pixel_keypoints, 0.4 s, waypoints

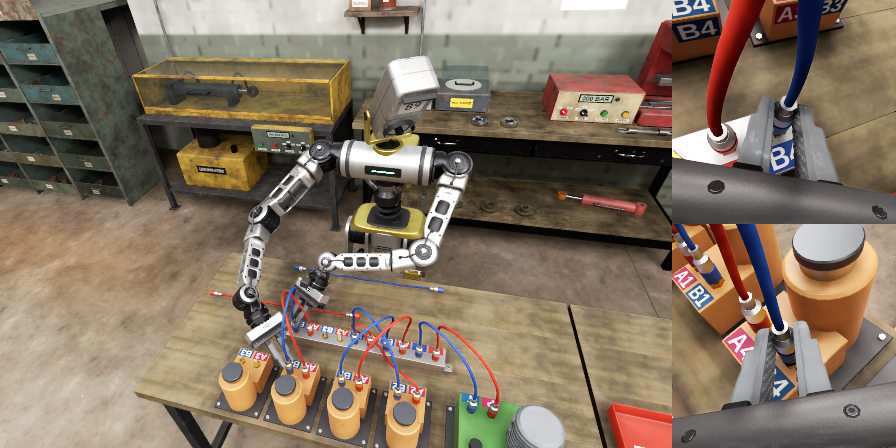R -137 374 1033, 58 79 -20, -75 43 -49, 16. L -125 300 1176, -49 87 2, -70 -41 58, 16. Base. Camera 1838, -6 -79 -62

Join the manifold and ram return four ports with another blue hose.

R426647501453699497447706505 L478593500458640496462645504 B500500500
